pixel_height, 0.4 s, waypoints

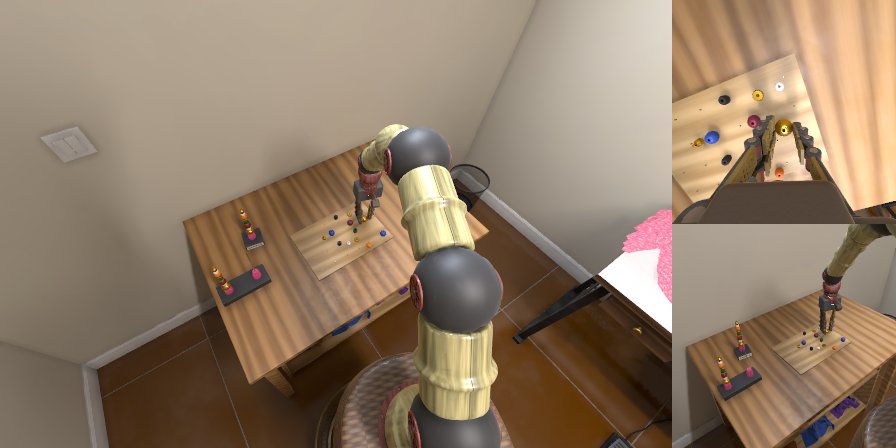R 109 922 695, 0 100 0, 97 0 25, 28. Base. Camera 977, 0 81 58, 100 0 0

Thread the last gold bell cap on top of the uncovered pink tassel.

R347214114501494500491 B500500500
